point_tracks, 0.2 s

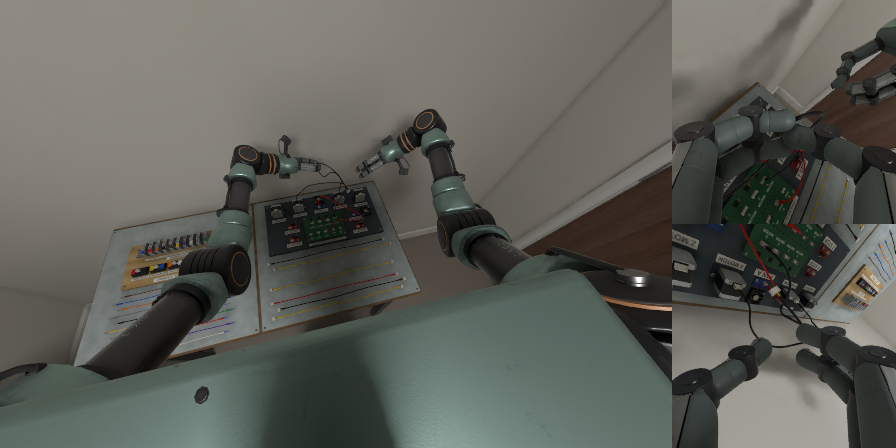R 93 -179 757, -70 37 61, -49 36 -79, 19, tips 0 -18 145, 12 18 146, -12 17 147. L -63 -194 752, 78 -12 61, 61 34 -71, 0, tips 0 8 129, 12 -1 130, -12 0 130. Base. Camera 812, 0 -51 -86
0: (393.1, 149.7, 0.684)
1: (364.7, 168.9, 0.772)
2: (360.2, 170.9, 0.742)
3: (0.000, -0.018, 0.145)
4: (0.012, 0.018, 0.146)
5: (-0.012, 0.017, 0.147)
10: (283.2, 163.6, 0.679)
11: (317.8, 165.6, 0.745)
12: (314.5, 164.7, 0.759)
13: (0.000, 0.008, 0.129)
14: (0.012, -0.001, 0.130)
15: (-0.012, 0.000, 0.130)
base: (0.000, 0.000, 0.000)

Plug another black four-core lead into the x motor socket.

5: (-0.012, 0.018, 0.147)
13: (0.000, -0.006, 0.119)
14: (0.012, 0.012, 0.121)
15: (-0.012, 0.012, 0.122)
